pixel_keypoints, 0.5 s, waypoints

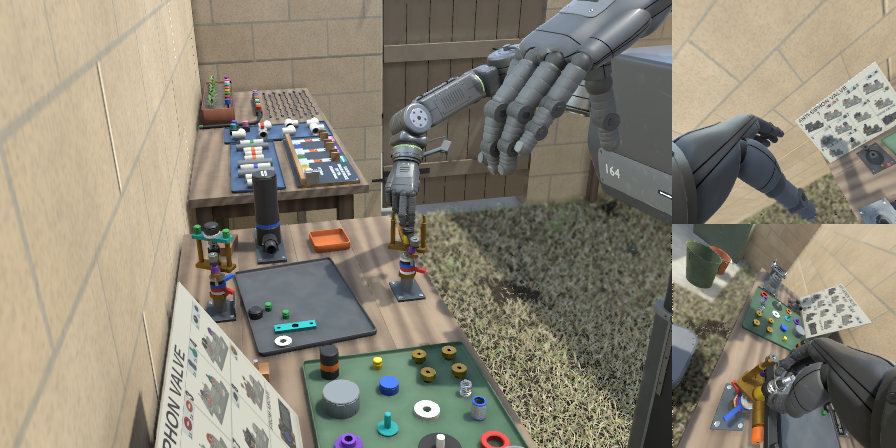R 148 -10 1254, 2 92 40, -22 39 -89, 23, tips 12 22 105, 20 57 106, 4 57 106, -8 34 48, -18 34 44. L 157 -57 445, 3 91 40, 96 -14 25, 81, tips 13 10 103, 18 -89 104, 3 -90 105, -11 -90 102, -24 -88 86. Base. Camera 1522, -3 -91 -40

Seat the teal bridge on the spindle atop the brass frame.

R566397497566475500563489496t500499500i500500500m501500500r500500505l500499506 L735127500 B500500500
